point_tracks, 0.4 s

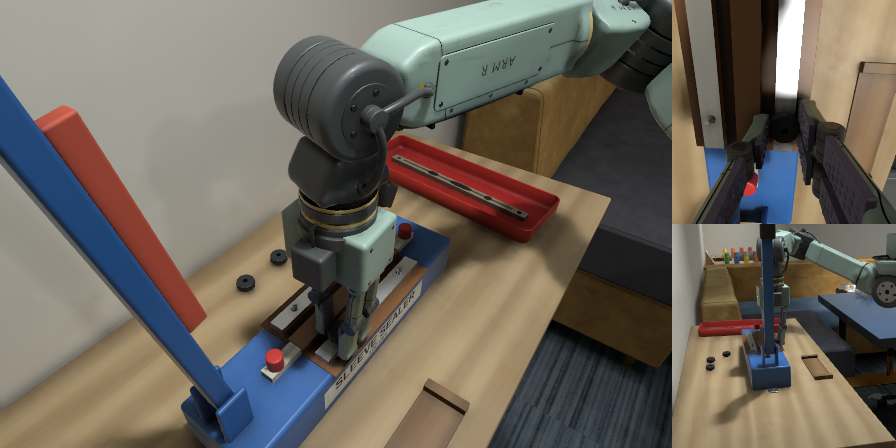R 4 104 457, 1 77 63, 82 35 -45, 24. Base. Camera 461, -2 -77 -63
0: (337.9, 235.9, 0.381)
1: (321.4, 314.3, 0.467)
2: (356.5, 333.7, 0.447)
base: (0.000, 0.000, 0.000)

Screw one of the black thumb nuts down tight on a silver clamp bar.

0: (336.8, 236.3, 0.381)
1: (315.8, 311.1, 0.470)
2: (362.7, 337.3, 0.444)
